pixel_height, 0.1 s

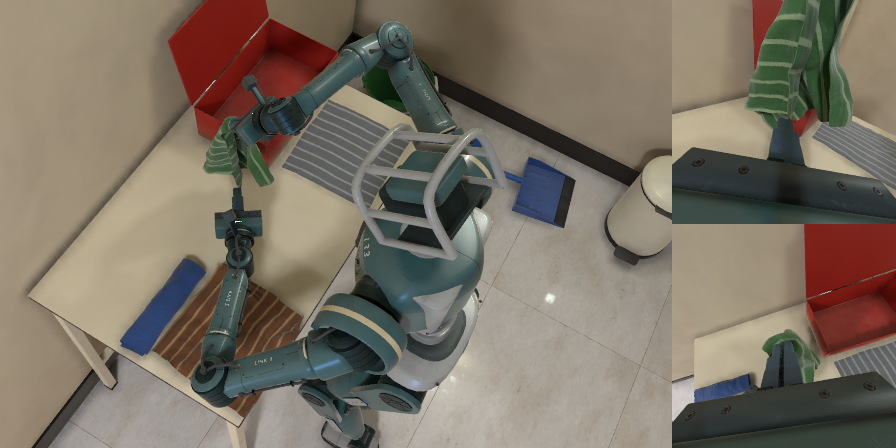R -125 1381 978, -54 74 40, 59 -1 80, 3. L -132 1608 932, -10 16 98, 99 0 10, 0. Base. Camera 1758, 6 88 47, 100 -7 0

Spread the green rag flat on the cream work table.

R236123378500500500503 L236193150 B500500500
